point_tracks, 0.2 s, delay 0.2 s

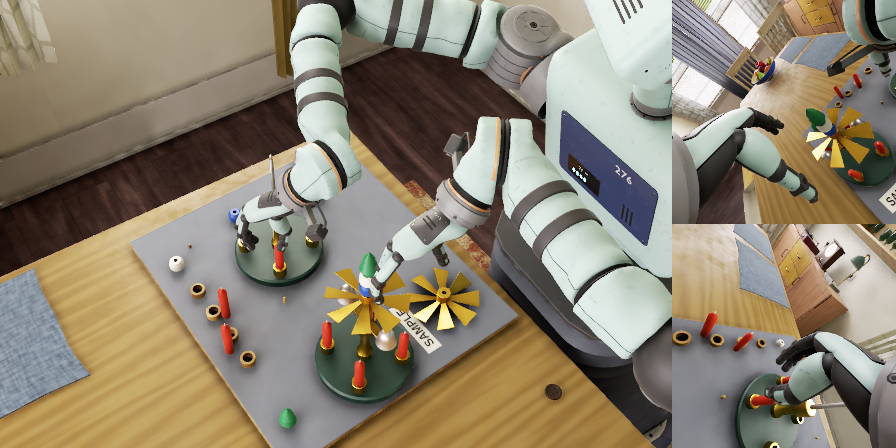R -106 30 1175, 1 65 76, -98 -15 14, 30, tips 12 18 105, 19 61 105, 5 60 105. L 92 64 962, 0 65 76, 87 -38 32, 81, tips 13 10 103, 18 -89 104, 3 -90 105. Camera 1049, 0 -65 -76
0: (258.8, 188.8, 1.084)
1: (281.3, 245.1, 1.172)
2: (249.4, 240.0, 1.179)
3: (0.012, 0.018, 0.105)
4: (0.019, 0.061, 0.105)
5: (0.005, 0.060, 0.105)
10: (416.6, 210.9, 0.870)
11: (442.7, 258.8, 0.977)
12: (374.5, 291.0, 0.946)
13: (0.013, 0.010, 0.103)
14: (0.018, -0.089, 0.104)
15: (0.003, -0.090, 0.105)

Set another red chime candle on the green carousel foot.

0: (225.8, 234.2, 1.035)
1: (250.5, 290.9, 1.122)
2: (219.2, 281.8, 1.132)
3: (0.013, 0.018, 0.105)
4: (0.020, 0.060, 0.105)
10: (416.2, 212.2, 0.870)
11: (442.4, 259.9, 0.977)
12: (374.2, 292.2, 0.946)
